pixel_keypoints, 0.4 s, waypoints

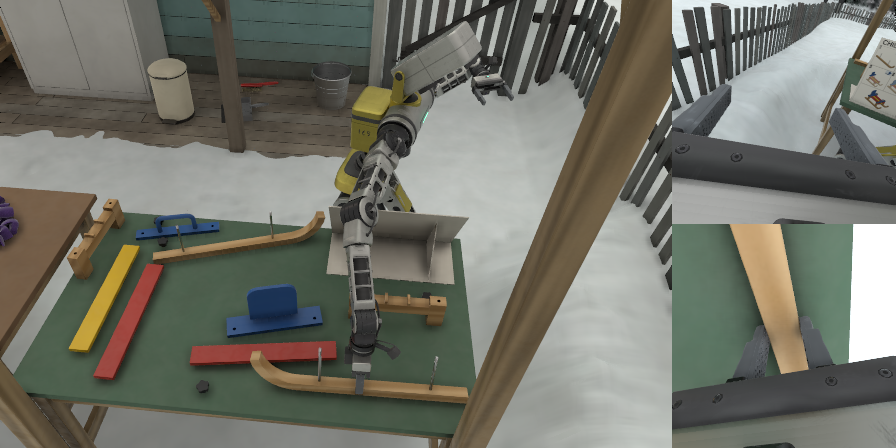R 63 431 1411, -4 89 46, -6 46 -89, 35. L 630 -487 2042, 27 79 -54, -96 19 -19, 110. Base. Camera 1318, 2 -72 -69

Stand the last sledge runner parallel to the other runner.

R526664468524714458523722480 L646284500 B500500500
